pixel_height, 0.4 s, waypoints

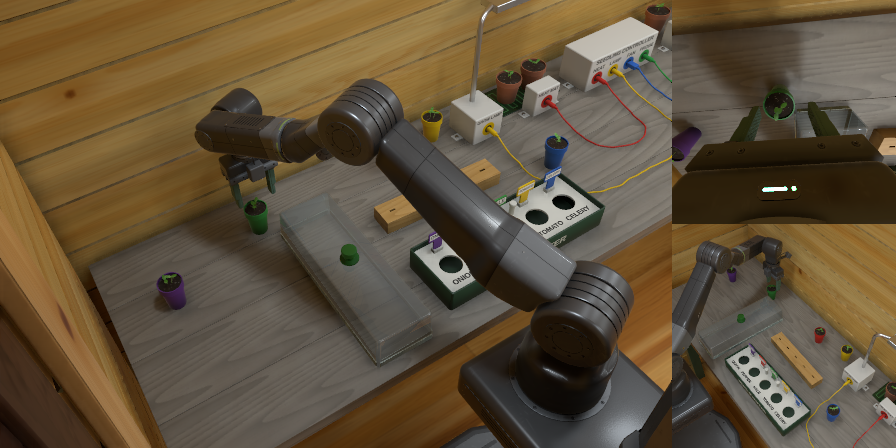R -236 974 1010, 0 100 0, 85 0 52, 68. Base. Camera 1077, -4 73 68, 100 6 0

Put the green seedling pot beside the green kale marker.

R254209064500500500500 B500500500
